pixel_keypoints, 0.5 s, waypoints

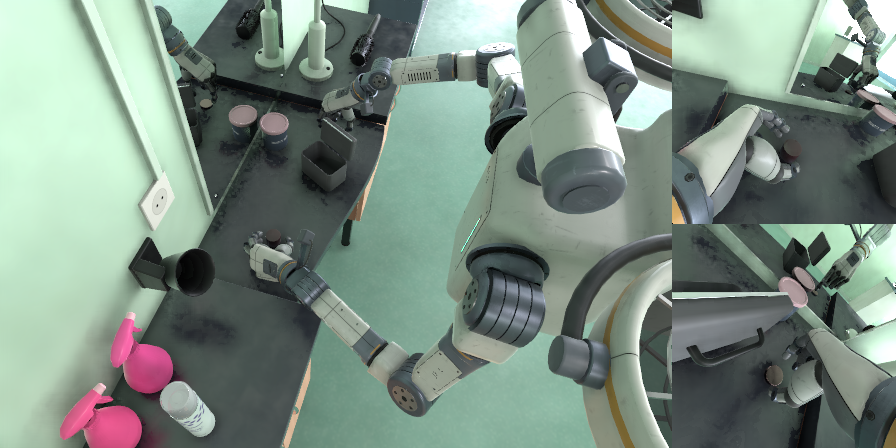R -2 -263 1285, -4 54 84, -98 -18 7, 31, tips 15 15 124, 15 79 125, 6 44 74, -10 40 66, -21 39 59. L -146 37 1082, 2 -36 93, 100 9 1, 50, tips 15 -14 124, 24 -80 125, 7 -79 125, -10 -40 66, -22 -39 60. Camera 973, 5 -54 -84

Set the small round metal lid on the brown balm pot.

R499315515504365514490361514t499501500i499499500m500500501r500500501l500500501 L429553523450522521424519521t500499500i500502500m499501500r500500501l501500499
